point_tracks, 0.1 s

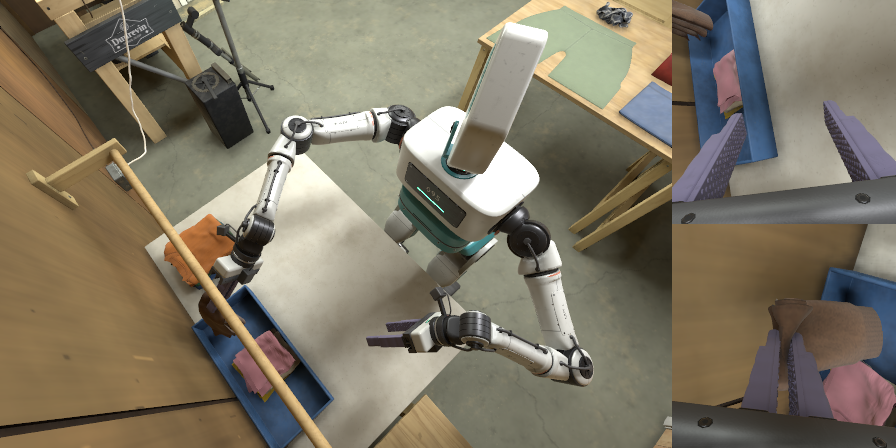R -319 216 907, -53 78 34, 46 -8 88, 9. L 121 290 906, -67 26 69, 67 -19 72, 79. Base. Camera 1152, -4 -42 -91
0: (233.5, 271.7, 0.866)
1: (209.9, 306.5, 0.894)
2: (218.4, 303.3, 0.920)
10: (419.1, 330.8, 0.823)
11: (391.0, 325.3, 0.941)
12: (369.6, 340.9, 0.870)
base: (0.000, 0.000, 0.000)

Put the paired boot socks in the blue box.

0: (230.1, 277.8, 0.873)
1: (206.1, 312.1, 0.900)
2: (213.3, 309.5, 0.922)
10: (419.1, 330.9, 0.822)
11: (391.0, 325.4, 0.941)
12: (369.6, 341.0, 0.870)
